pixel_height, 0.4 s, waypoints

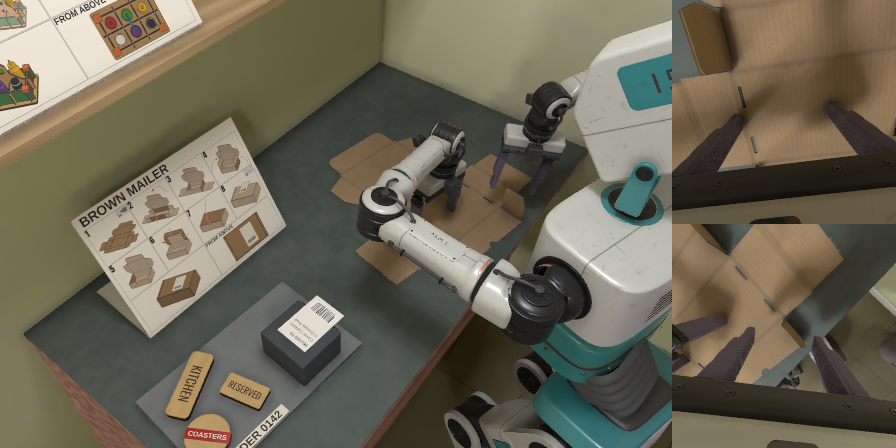R 422 1033 1078, -9 99 5, 99 10 -13, 84. L 234 1115 1041, 0 100 1, 74 0 68, 126. Base. Camera 1130, 0 74 68, 100 0 0

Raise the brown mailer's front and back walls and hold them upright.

R511183097499535504518 L431224000499500500501 B500500500
